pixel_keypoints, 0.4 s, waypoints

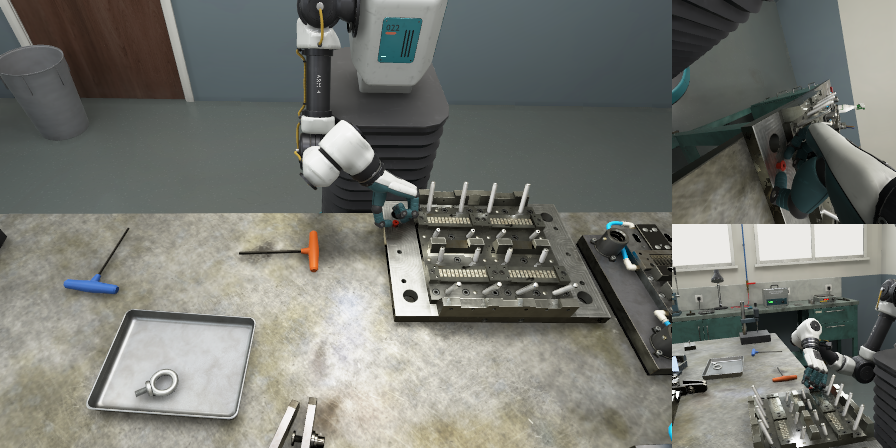R 130 6 880, 12 93 35, 93 -23 30, 10, tips 18 29 107, 18 65 108, 6 43 74, -10 40 66, -21 39 60. Camera 686, 5 -66 -75

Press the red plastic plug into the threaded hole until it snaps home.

R556421499556504500565500498t500505500i500495500m500500500r500500499l499500500
